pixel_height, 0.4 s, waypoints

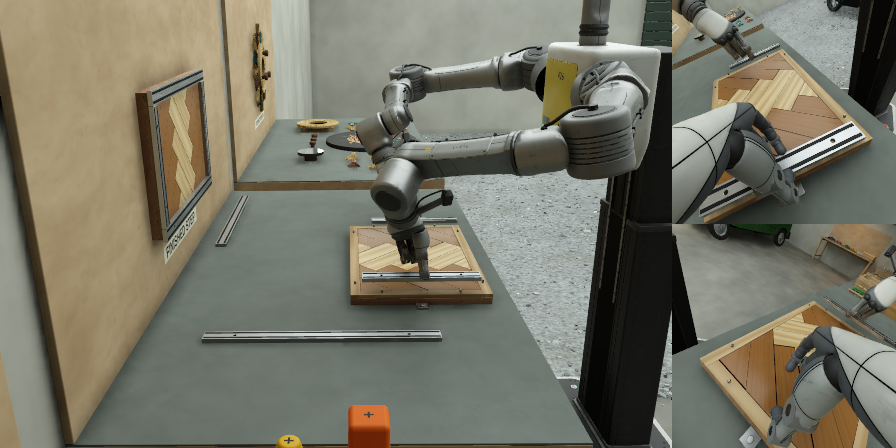R 183 509 1564, 20 97 12, 34 5 -94, 33, tips 14 17 124, 16 85 125, 7 47 80, -11 43 71. L 172 518 1188, 24 96 -14, -3 -14 -99, 11, tips 16 -31 123, 19 -69 124, 7 -48 68, -11 -47 61. Base. Camera 579, -1 32 95, 100 2 0

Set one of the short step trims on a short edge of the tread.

R415202067505529499501t500499500i500500500m499500499r500500500 L425278052500500500489t501485494i502513495m500500500r500500499 B500500500
